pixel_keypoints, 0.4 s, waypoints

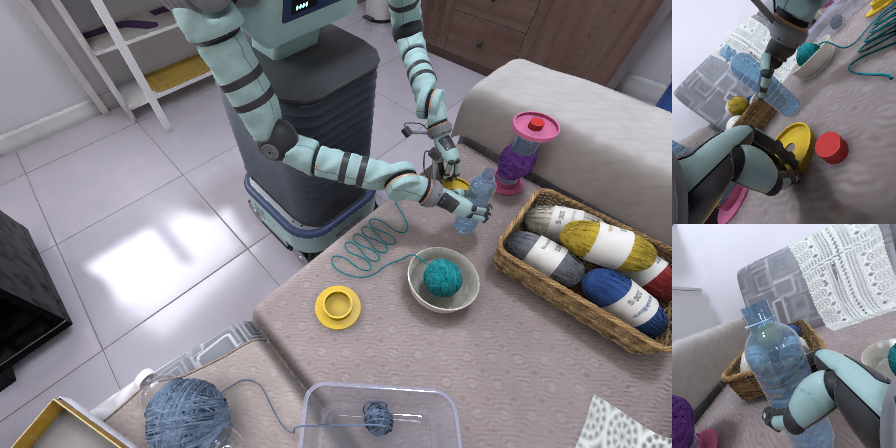R 337 -51 749, 83 -10 55, 45 71 -54, 30, tips 13 18 103, 18 58 104, 4 62 105. L 305 -129 897, 14 73 67, -43 -57 70, 0, tips 13 -33 104, 23 -41 105, 4 -44 105. Camera 677, -4 -59 -81

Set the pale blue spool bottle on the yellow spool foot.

R610472501638460494647473507t501516497i499488497m500491498 L612372501604426504611433498t502481492i494512494m500507497
